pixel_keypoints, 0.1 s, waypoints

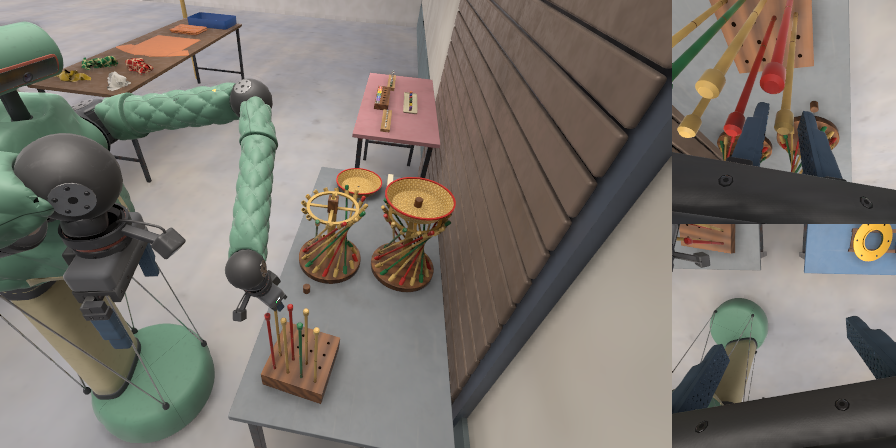R -281 110 493, -6 75 66, 8 66 -75, 110. L -165 213 945, 16 54 83, -78 -44 44, 29. Base. Camera 1868, 5 -75 -66

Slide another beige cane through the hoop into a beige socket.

R269523500316563500284677500 L423590500434612495442620505 B500500500
